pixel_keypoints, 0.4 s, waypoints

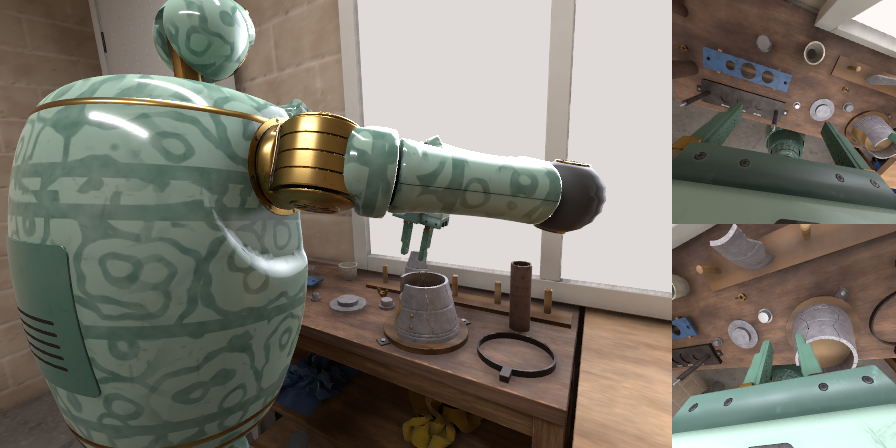R 174 62 757, -10 95 31, 77 27 -58, 32. L -90 -87 960, 7 98 19, 83 5 -55, 110. Base. Camera 371, -7 -98 -19

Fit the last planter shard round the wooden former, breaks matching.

R589457562567528533589534561 L464389501486453501450453500 B500500500
